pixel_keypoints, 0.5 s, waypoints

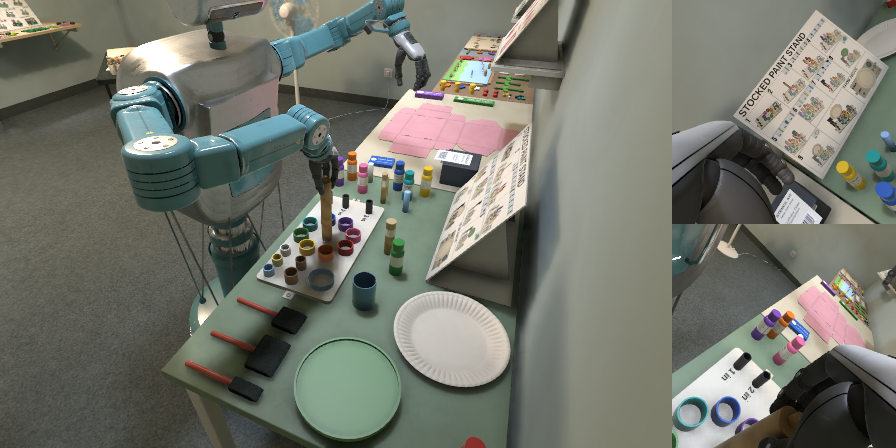R -28 -91 913, 2 80 61, 38 -56 73, 20, tips 15 30 124, 21 65 125, 4 65 125. L 214 -415 1111, 1 80 61, -72 -42 56, 43, tips 15 -18 124, 21 -76 126, 4 -77 125. Base. Camera 1419, -1 -79 -61

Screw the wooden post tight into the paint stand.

R486373502482444513492441490t502517494i499487496m501494498 L576224500t500500500i500500500m500500500 B500500500
